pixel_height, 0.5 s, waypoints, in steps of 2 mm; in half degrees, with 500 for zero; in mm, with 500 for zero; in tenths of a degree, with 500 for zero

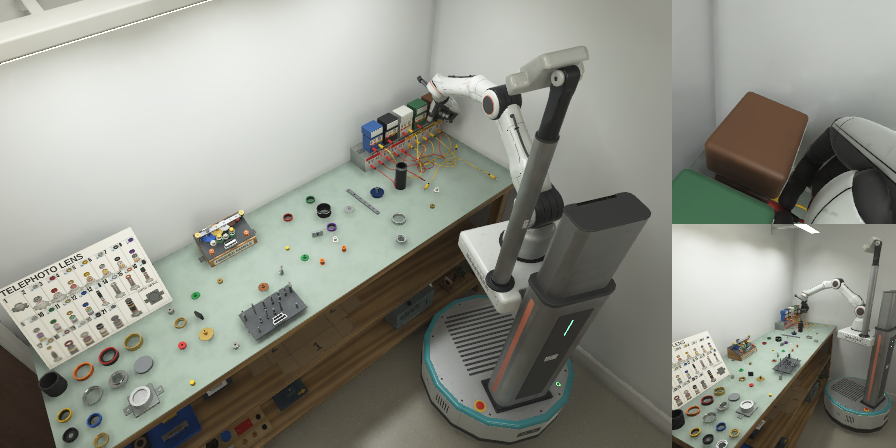R 377 1185 1776, -29 94 16, 80 14 59, 0, tips 25 54 154, 26 78 156, 9 64 90, -14 60 80, -31 59 73. Base. Camera 2110, -5 72 69, 100 7 0

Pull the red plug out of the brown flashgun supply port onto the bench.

R434121462500500500500t503520489i504481489m500501499r500500500l501499501 B500500500
